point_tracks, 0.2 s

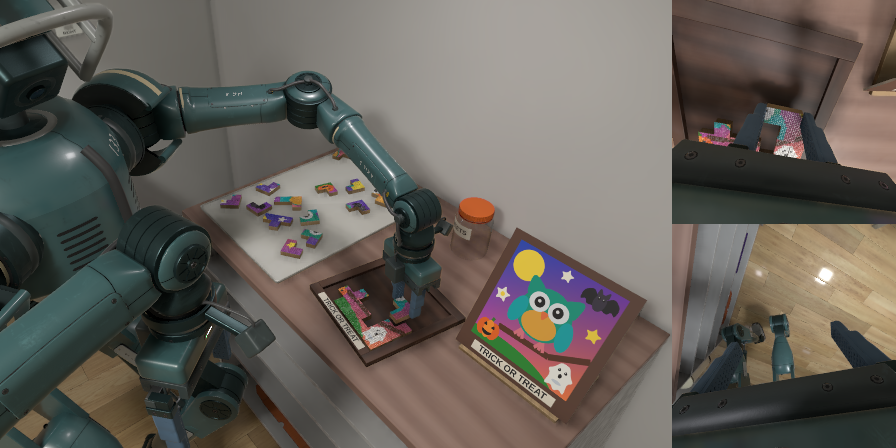R -148 186 585, -1 79 61, -20 60 -77, 110. L 131 144 985, 0 79 61, 48 54 -69, 44. Base. Camera 756, 1 -79 -61
0: (181.7, 317.3, 0.511)
1: (222.0, 345.6, 0.635)
2: (174.7, 446.1, 0.535)
10: (411.3, 251.4, 0.912)
11: (415.5, 311.8, 0.963)
12: (395.9, 289.9, 1.007)
base: (0.000, 0.000, 0.000)

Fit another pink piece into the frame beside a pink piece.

10: (410.5, 252.8, 0.915)
11: (414.3, 312.4, 0.967)
12: (395.4, 291.6, 1.009)
